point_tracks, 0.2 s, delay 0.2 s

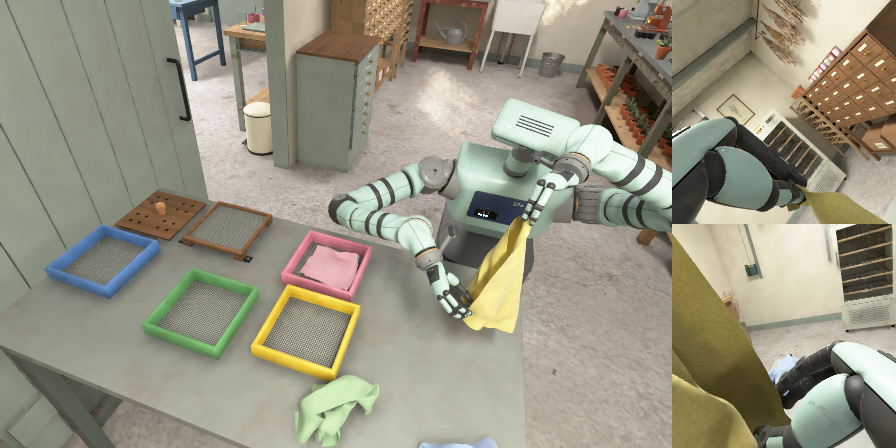R 291 181 868, 77 64 6, -41 56 -72, 27, tips 13 19 104, 18 59 105, 4 58 105. L 365 -11 739, -43 88 19, 54 9 84, 0, tips 12 -35 105, 19 -41 105, 4 -41 105. Base. Camera 858, 4 -77 -63
0: (425.7, 270.4, 0.861)
1: (468.1, 297.4, 0.885)
2: (464.6, 312.2, 0.851)
3: (0.013, 0.019, 0.104)
4: (0.018, 0.059, 0.105)
5: (0.004, 0.058, 0.105)
10: (562.6, 158.9, 0.717)
11: (528.9, 217.5, 0.747)
12: (527.6, 216.4, 0.730)
13: (0.012, -0.035, 0.105)
14: (0.019, -0.041, 0.105)
15: (0.004, -0.041, 0.105)
base: (0.000, 0.000, 0.000)

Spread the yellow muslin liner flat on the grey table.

0: (426.0, 270.7, 0.861)
1: (467.9, 299.6, 0.881)
2: (465.4, 310.3, 0.856)
3: (0.013, 0.024, 0.104)
4: (0.018, 0.050, 0.105)
5: (0.004, 0.050, 0.105)
10: (562.5, 158.9, 0.716)
11: (528.9, 217.5, 0.747)
12: (527.5, 216.4, 0.730)
13: (0.014, -0.052, 0.099)
14: (0.016, -0.030, 0.100)
15: (0.004, -0.037, 0.103)
